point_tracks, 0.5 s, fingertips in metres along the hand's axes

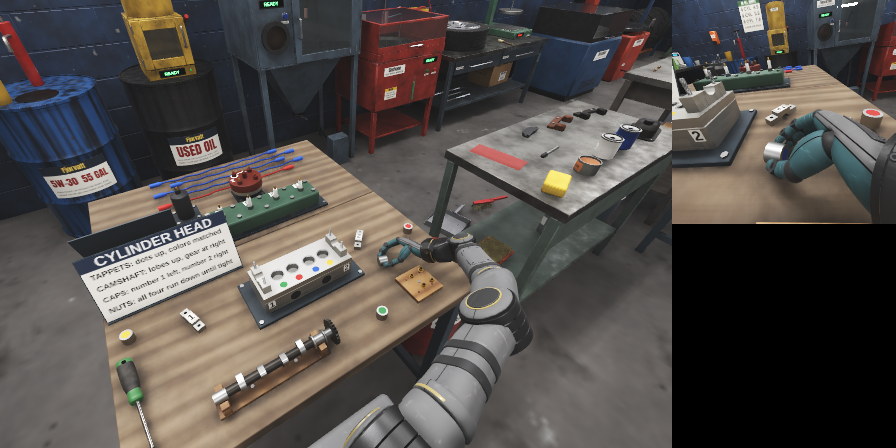R 137 101 922, -76 60 24, -26 -63 73, 22, tips 13 23 104, 20 57 105, 5 57 104. Base. Camera 697, 0 -76 -65
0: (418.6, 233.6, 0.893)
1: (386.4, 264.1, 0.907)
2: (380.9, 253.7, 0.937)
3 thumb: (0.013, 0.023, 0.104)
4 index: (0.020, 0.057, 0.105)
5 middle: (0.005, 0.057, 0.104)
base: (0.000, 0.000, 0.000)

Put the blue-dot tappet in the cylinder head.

0: (416.2, 228.4, 0.878)
1: (385.2, 259.6, 0.906)
2: (381.7, 252.9, 0.925)
3 thumb: (0.015, 0.040, 0.098)
4 index: (0.019, 0.048, 0.102)
5 middle: (0.005, 0.049, 0.101)
